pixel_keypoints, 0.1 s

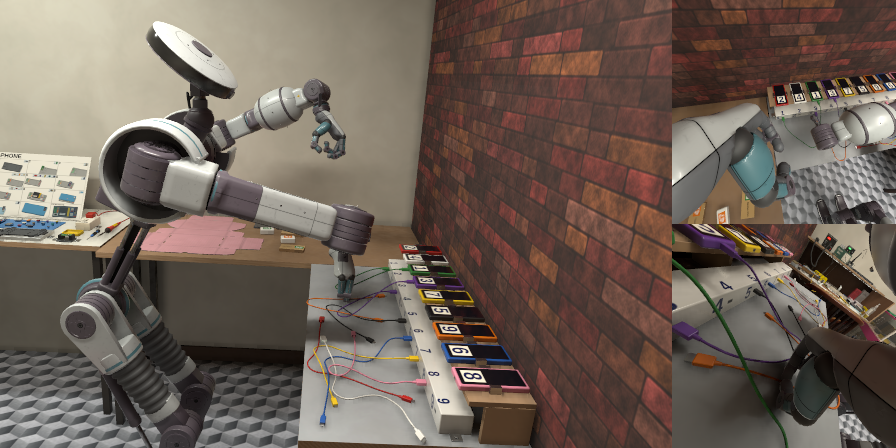R 28 250 1682, -5 97 25, 4 25 -97, 0, tips 24 49 133, 28 66 134, 8 56 79. L -46 -246 1855, -38 89 -25, -88 -43 -21, 9, tips 24 -37 133, 26 -80 135, 9 -54 93. Base. Camera 707, 6 -96 -28

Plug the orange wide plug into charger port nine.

R508559499506608499507612499t501508496i501493496m500500500 L499355500484395501489399499t500500500i499499500m500500500 B500500500
